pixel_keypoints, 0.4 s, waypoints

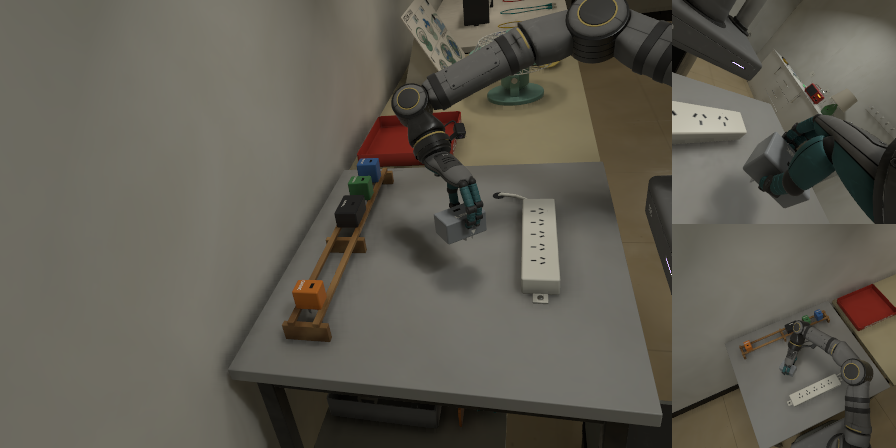R 218 -12 914, 24 92 30, 27 24 -93, 42, tips 13 9 104, 18 63 105, 3 64 105. Base. Camera 1399, -18 -84 -51

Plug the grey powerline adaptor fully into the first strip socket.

R654392469660490464688488493t501519497i500489498m500493498 B500500500
